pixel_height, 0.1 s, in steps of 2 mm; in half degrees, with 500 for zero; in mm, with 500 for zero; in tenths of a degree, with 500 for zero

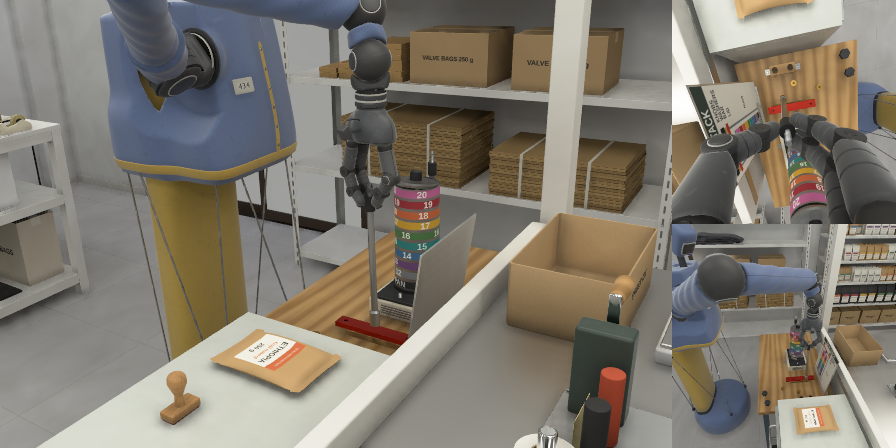R 53 440 1291, -1 100 -1, -67 0 74, 7, tips 0 -15 176, 15 16 178, -15 13 178. Base. Camera 1556, -1 36 93, 100 4 0

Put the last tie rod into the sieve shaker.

R379184561501500500493t500512495i500489496m500493497 B500500500
